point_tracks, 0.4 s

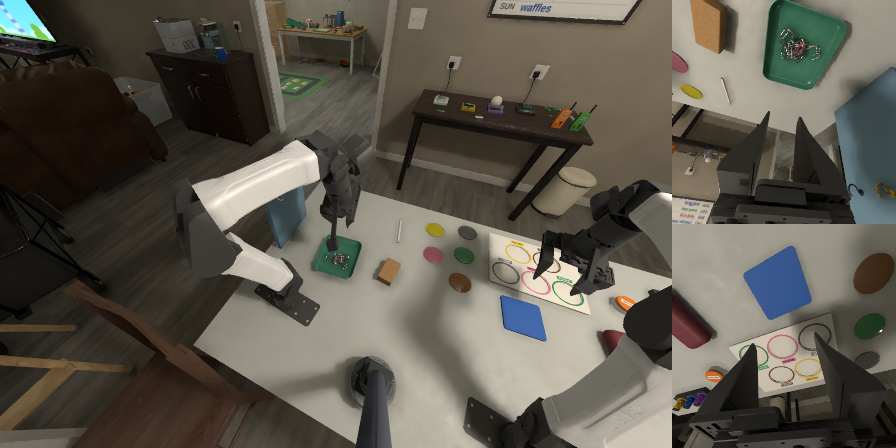R 541 148 554, 1 66 75, -83 -41 37, 75. L 13 0 616, 15 33 93, -96 -18 22, 36. Camera 642, 0 -65 -76
0: (595.9, 256.4, 0.463)
1: (577.5, 292.9, 0.536)
2: (531.5, 273.3, 0.571)
10: (332.8, 205.4, 0.504)
11: (330.2, 221.2, 0.622)
12: (349.7, 224.8, 0.610)

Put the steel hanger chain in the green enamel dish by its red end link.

done
